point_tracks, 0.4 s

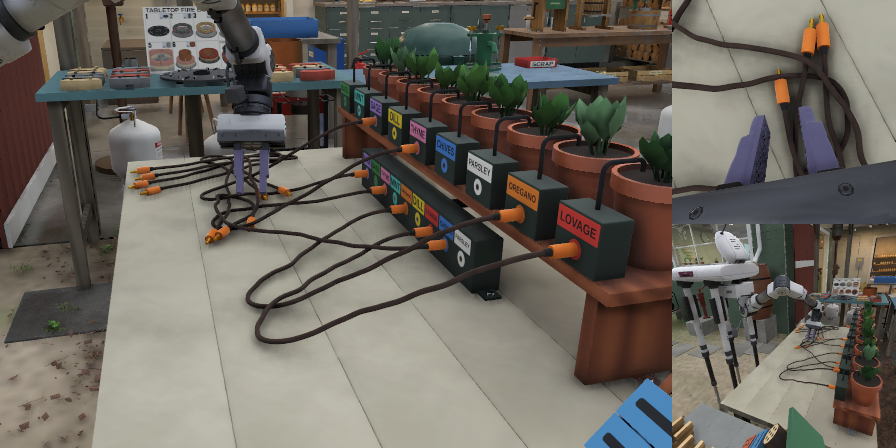R -142 -62 1082, 1 98 -18, -100 1 -3, 27. Base. Camera 388, 0 -93 -36
0: (251.3, 117.6, 1.104)
1: (264.7, 185.9, 1.083)
2: (236.2, 186.1, 1.081)
base: (0.000, 0.000, 0.000)

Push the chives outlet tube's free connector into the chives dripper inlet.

0: (252.2, 137.6, 1.079)
1: (262.6, 208.6, 1.062)
2: (238.6, 208.5, 1.062)
